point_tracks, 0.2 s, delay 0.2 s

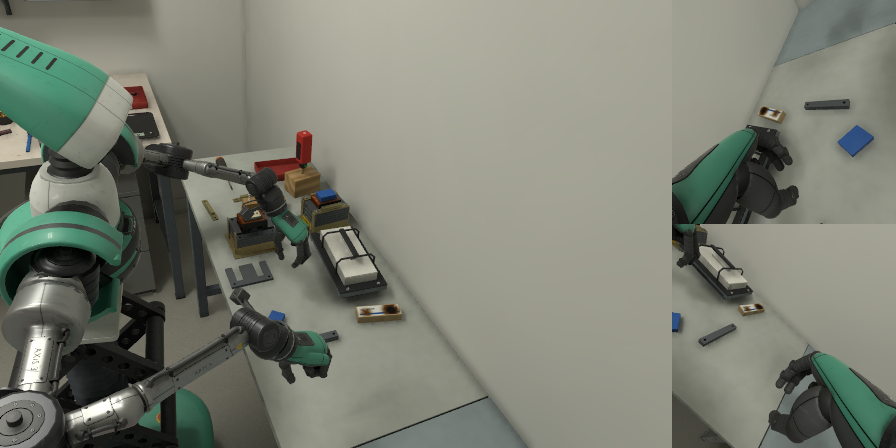R -65 285 978, -9 80 59, 84 -27 48, 30, tips 15 25 124, 24 69 126, 6 70 125, -10 40 66, -22 40 59. L -125 92 1351, -15 78 61, -91 -35 23, 27, tips 15 -26 124, 24 -68 125, 6 -68 125, -10 -40 66, -21 -39 59. Base. Camera 1005, 8 -80 -59
0: (304.2, 329.3, 0.907)
1: (289.6, 377.0, 0.966)
2: (312.2, 366.5, 0.990)
3: (0.015, 0.025, 0.124)
4: (0.024, 0.069, 0.126)
5: (0.006, 0.070, 0.125)
6: (-0.010, 0.040, 0.066)
7: (-0.022, 0.040, 0.059)
10: (292.2, 222.5, 1.278)
11: (280.1, 254.5, 1.357)
12: (295.8, 261.1, 1.346)
13: (0.015, -0.026, 0.124)
14: (0.024, -0.068, 0.125)
15: (0.006, -0.068, 0.125)
16: (-0.010, -0.040, 0.066)
17: (-0.021, -0.039, 0.059)
base: (0.000, 0.000, 0.000)

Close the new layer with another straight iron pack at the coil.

0: (304.3, 329.6, 0.907)
1: (289.6, 377.2, 0.967)
2: (312.2, 366.7, 0.990)
3: (0.015, 0.025, 0.125)
5: (0.006, 0.069, 0.125)
7: (-0.022, 0.039, 0.059)
10: (311.1, 251.9, 1.213)
11: (299.2, 281.3, 1.300)
12: (312.6, 291.8, 1.279)
